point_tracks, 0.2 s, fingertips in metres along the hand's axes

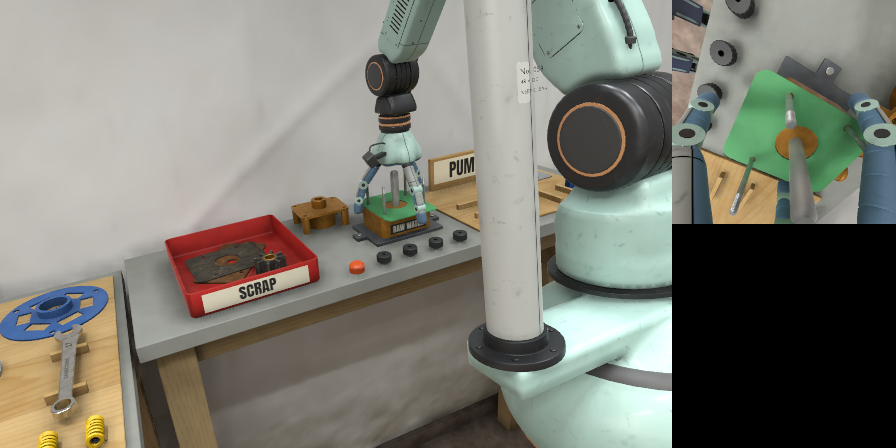R 125 -37 999, 10 93 36, -39 -29 87, 142, tips 0 -82 147, 70 41 147, -70 40 147. Base. Camera 408, -9 -92 -38
0: (395.0, 144.4, 0.956)
1: (420.3, 215.8, 0.928)
2: (379.3, 194.3, 1.069)
3 thumb: (0.000, -0.082, 0.147)
4 index: (0.070, 0.041, 0.147)
5 middle: (-0.070, 0.040, 0.147)
base: (0.000, 0.000, 0.000)

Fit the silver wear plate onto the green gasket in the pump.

0: (394.7, 138.2, 0.951)
1: (418.2, 208.7, 0.929)
2: (380.4, 189.7, 1.059)
3 thumb: (0.000, -0.069, 0.147)
4 index: (0.060, 0.035, 0.147)
5 middle: (-0.060, 0.035, 0.147)
